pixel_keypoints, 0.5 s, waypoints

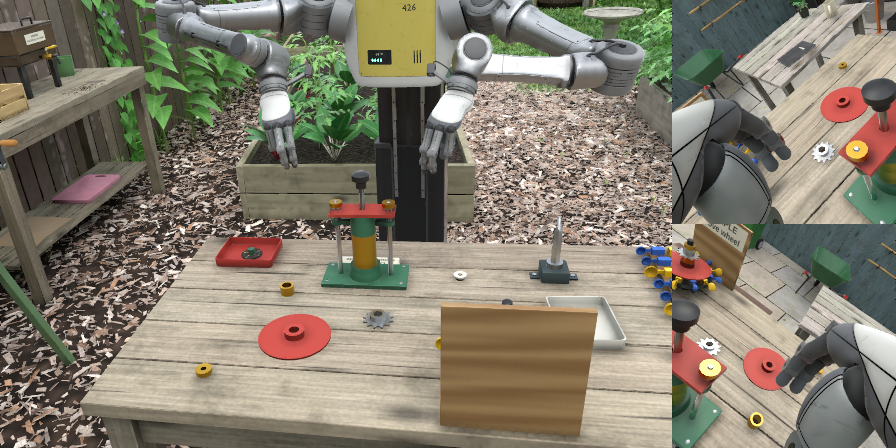R -102 -157 1372, 18 89 42, -2 43 -90, 65, tips 12 11 134, 25 90 135, 7 93 135, -11 43 71. L 216 -139 1289, -4 87 49, 47 -42 78, 65, tips 12 -11 134, 25 -94 135, 7 -91 135, -11 -43 71. Base. Camera 754, -7 -89 -44

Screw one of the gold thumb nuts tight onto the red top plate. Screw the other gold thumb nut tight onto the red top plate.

R434311503444376507445395503t500500500i500500500m500498500r500500500 L617309495616381493606400495t500500500i500503500m500500500r500500500 B500500500
